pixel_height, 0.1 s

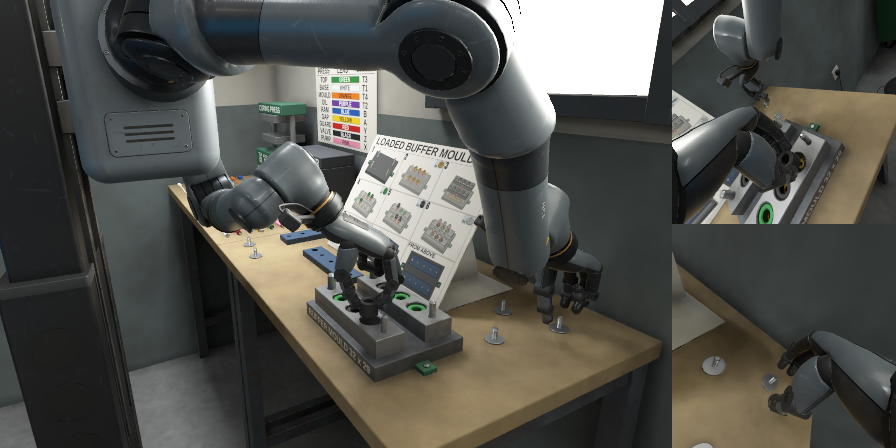R 346 364 668, 6 100 7, 85 -9 51, 40, tips 17 19 124, 26 75 125, 6 75 125, -13 40 67. L 41 321 632, 3 100 0, -100 3 -1, 21, tips 17 -26 123, 25 -63 124, 6 -64 124, -13 -42 57. Base. Camera 409, -1 30 95, 100 3 0

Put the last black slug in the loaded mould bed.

R558307046500500500501t500500500i500501500m500500500r500500499 L369299086499500500485t501488497i500506498m500506498r500501500 B500500500
